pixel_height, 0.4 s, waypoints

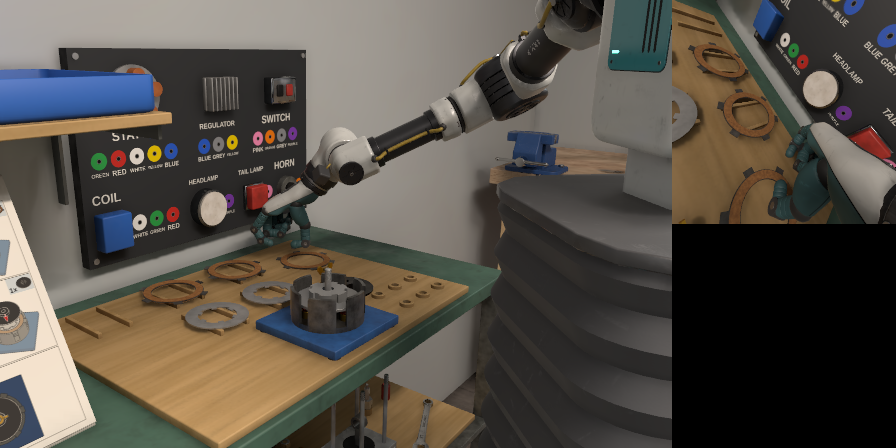R -101 369 1116, -3 100 0, -99 -3 14, 20, tips 16 22 106, 17 71 108, 7 43 74, -10 41 66, -21 39 59. Base. Camera 405, 0 27 96, 100 -1 0

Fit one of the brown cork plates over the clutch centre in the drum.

R282249031500500500499t500500500i500500500m499500500r500499500l500499501 B500500500
